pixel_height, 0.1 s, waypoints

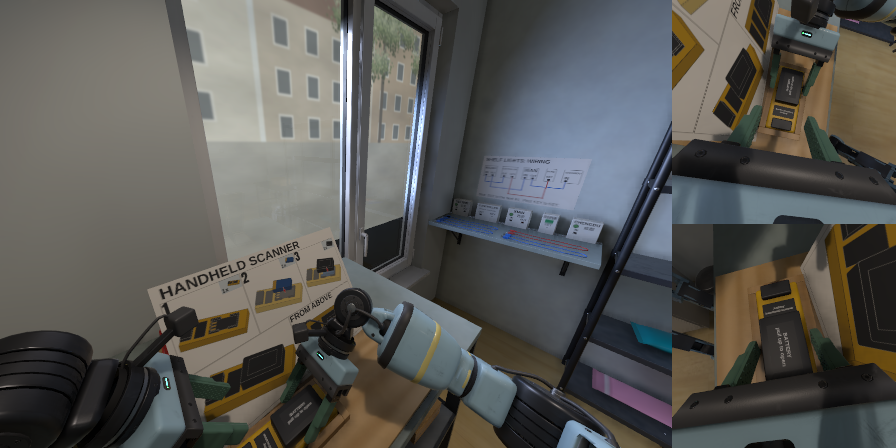R -66 452 265, -49 76 -43, -66 0 75, 71. L -150 345 205, 47 78 42, 67 -1 -74, 60. Base. Camera 501, 0 33 94, 100 0 0

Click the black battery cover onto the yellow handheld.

R298412048500501499509 L226410155 B500500500
